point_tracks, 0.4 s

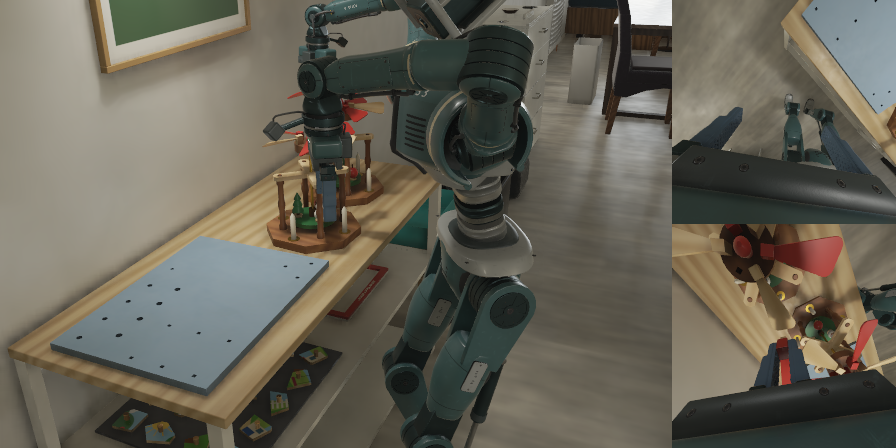R -56 -390 1981, -3 92 39, 72 29 -63, 14. L -17 -42 1161, 3 90 42, -12 -42 90, 110. Base. Camera 1613, -3 -91 -42
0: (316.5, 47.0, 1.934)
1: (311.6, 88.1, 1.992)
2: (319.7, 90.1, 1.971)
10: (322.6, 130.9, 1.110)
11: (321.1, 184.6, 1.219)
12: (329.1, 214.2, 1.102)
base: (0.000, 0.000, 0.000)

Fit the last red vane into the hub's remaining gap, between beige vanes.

0: (326.0, 43.2, 1.997)
1: (323.5, 82.9, 2.057)
2: (325.1, 84.6, 2.039)
